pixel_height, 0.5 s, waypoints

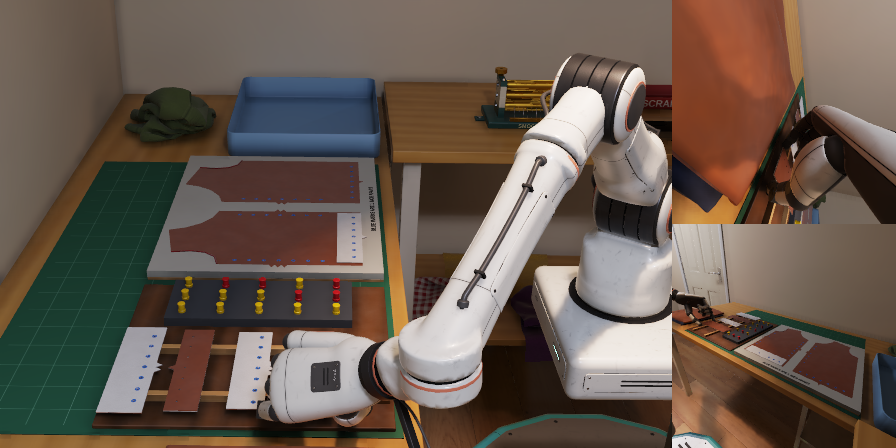R -24 759 945, -3 72 70, -100 -2 -2, 43, tips 21 22 176, 22 111 178, 9 62 105, -14 57 94, -30 55 85. Base. Camera 785, 0 46 89, 100 -1 0

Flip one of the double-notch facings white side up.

R311409026500500500491t501506501i500495500m500500500r500500500l500500500 B500500500
